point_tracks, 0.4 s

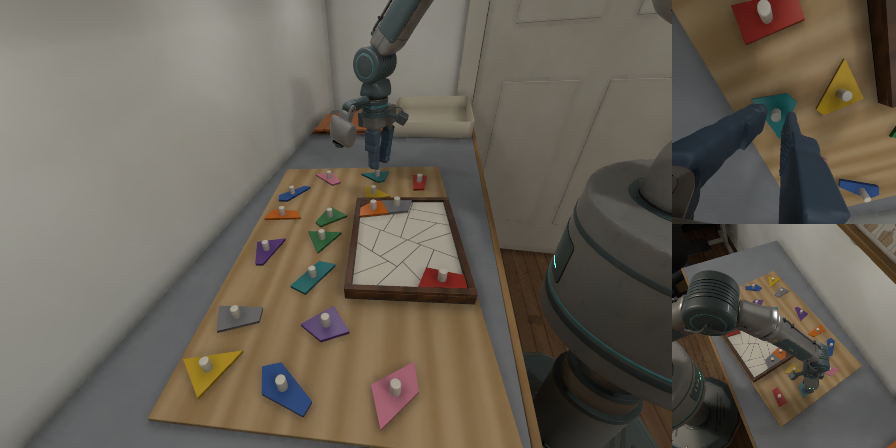R 108 -165 843, 8 80 59, -72 45 -52, 23. Base. Camera 428, -8 -80 -59
0: (374.1, 118.8, 0.773)
1: (379.3, 160.0, 0.855)
2: (369.1, 165.5, 0.832)
base: (0.000, 0.000, 0.000)

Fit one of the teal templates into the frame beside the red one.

0: (374.4, 125.9, 0.784)
1: (379.6, 165.9, 0.866)
2: (369.4, 171.5, 0.843)
